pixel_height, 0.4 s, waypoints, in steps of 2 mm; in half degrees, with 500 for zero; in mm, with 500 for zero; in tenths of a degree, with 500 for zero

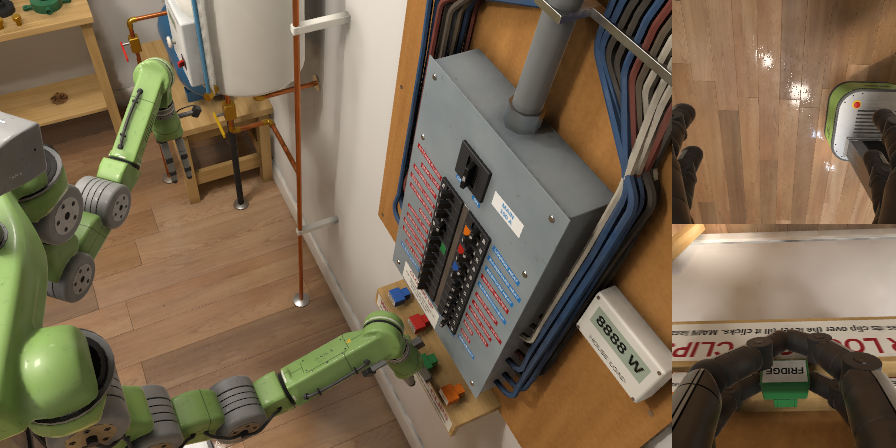R 222 1310 620, 38 91 17, -41 0 91, 0, tips 18 -3 145, 18 6 146, -18 24 146, -18 -23 146. L -375 1168 1124, 0 100 0, 42 0 -91, 126, tips 18 74 147, 18 -74 147, -18 -74 147, -18 74 147. Base. Camera 2154, 3 79 62, 100 -3 0

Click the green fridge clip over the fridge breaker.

R395349469500501500501t500530478i500456464m500455474r500544474 L172155493500500500500 B500500500
